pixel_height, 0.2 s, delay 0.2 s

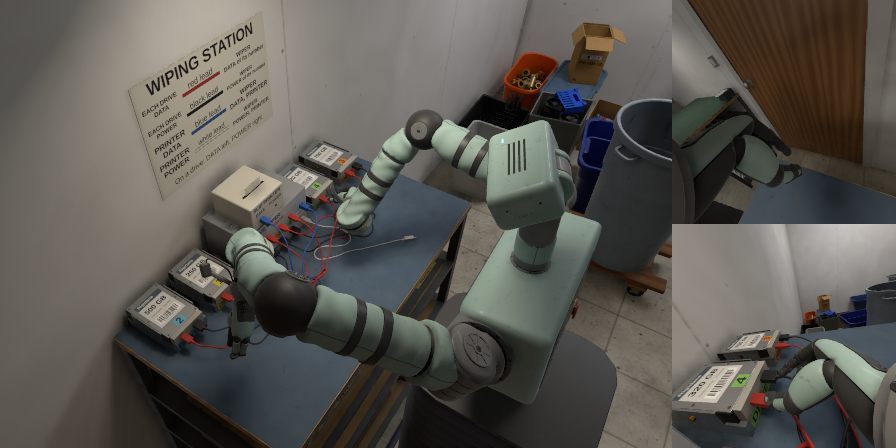R -6 1058 1151, -64 53 56, 68 4 73, 15, tips 13 20 104, 13 58 105, 5 36 61. L -208 940 574, -33 94 -11, -29 1 96, 8, tips 13 -25 105, 13 -54 105, 5 -36 63. Base. Camera 1132, 0 71 70, 100 0 0

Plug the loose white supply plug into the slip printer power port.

R347199083497559496501t500499501i500500500m500500500 L230348192500500500501t500500500i500500500m500500499 B500500500
